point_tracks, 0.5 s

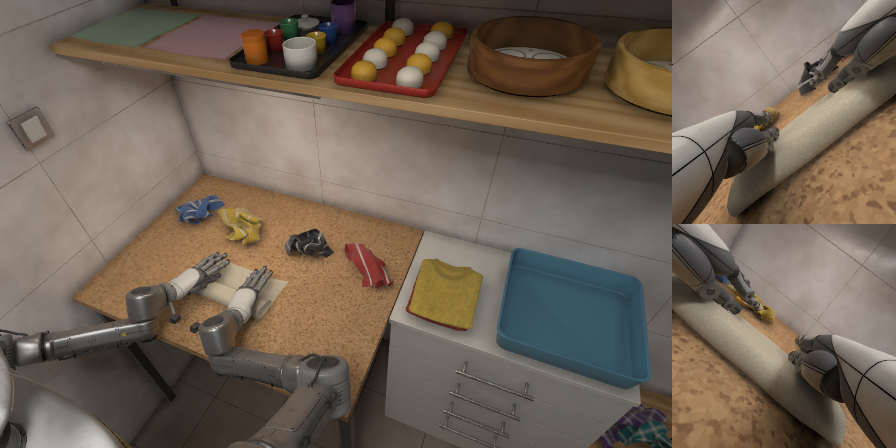R -253 248 1240, 16 38 91, 22 -91 34, 40, tips 30 103 103, 29 152 109, 5 166 110, -19 156 106. L -393 209 1289, 27 41 87, -47 84 -25, 40, tips 30 -103 103, 28 -152 108, 5 -166 110, -19 -157 105. Base. Camera 1806, -5 -72 -69
0: (236.1, 296.6, 1.131)
1: (248.3, 314.9, 1.230)
2: (254.1, 295.4, 1.250)
3: (0.030, 0.103, 0.103)
4: (0.029, 0.152, 0.109)
5: (0.005, 0.166, 0.110)
6: (-0.019, 0.156, 0.106)
10: (187.4, 278.1, 1.184)
11: (204.5, 298.0, 1.281)
12: (214.9, 281.1, 1.296)
13: (0.030, -0.103, 0.103)
14: (0.028, -0.152, 0.108)
15: (0.005, -0.166, 0.110)
16: (-0.019, -0.157, 0.105)
base: (0.000, 0.000, 0.000)

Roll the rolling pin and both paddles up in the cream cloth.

0: (238.9, 293.5, 1.141)
1: (250.7, 312.1, 1.240)
2: (256.5, 292.4, 1.261)
3: (0.030, 0.102, 0.105)
4: (0.029, 0.154, 0.104)
5: (0.005, 0.165, 0.110)
10: (190.7, 276.0, 1.195)
11: (207.5, 295.5, 1.292)
12: (217.4, 279.4, 1.307)
13: (0.030, -0.105, 0.099)
14: (0.029, -0.155, 0.105)
